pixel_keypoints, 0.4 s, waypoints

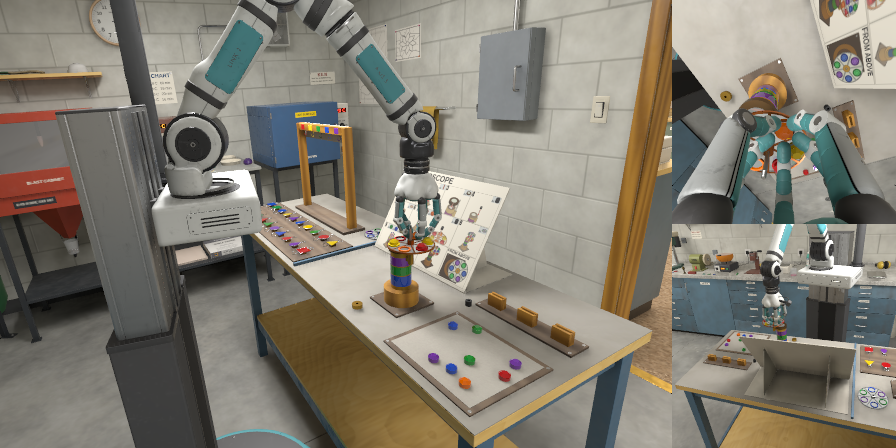R 198 18 989, 6 95 32, 64 21 -74, 22, tips 0 -19 146, 18 -6 146, 11 15 146, -12 16 146, -19 -6 147. Base. Camera 535, -6 -95 -32

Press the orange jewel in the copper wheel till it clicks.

R579430495574500492585504499t500505501i495502500m497496501r503496501l507502500 B500499500
